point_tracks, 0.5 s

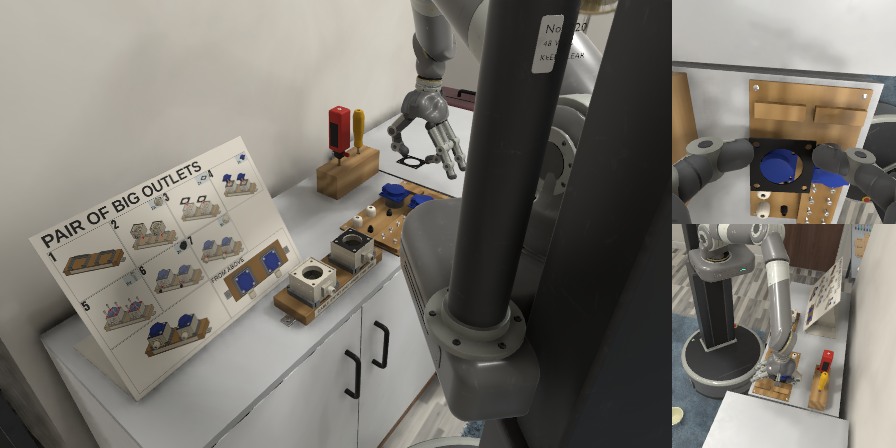R 206 -168 1212, -6 85 53, 79 36 -49, 49, tips 0 -38 160, 30 114 166, 0 34 160, -30 112 167. Base. Camera 674, -1 -81 -58
0: (423.0, 111.3, 1.148)
1: (404.1, 153.1, 1.229)
2: (427.7, 161.0, 1.195)
3: (0.000, -0.038, 0.160)
4: (0.030, 0.114, 0.166)
5: (0.000, 0.034, 0.160)
6: (-0.030, 0.112, 0.167)
base: (0.000, 0.000, 0.000)

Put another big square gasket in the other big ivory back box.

0: (404.8, 86.8, 1.011)
1: (389.5, 135.9, 1.092)
2: (409.9, 142.2, 1.065)
3: (0.000, -0.034, 0.158)
4: (0.030, 0.112, 0.168)
5: (0.000, 0.029, 0.158)
6: (-0.030, 0.107, 0.170)
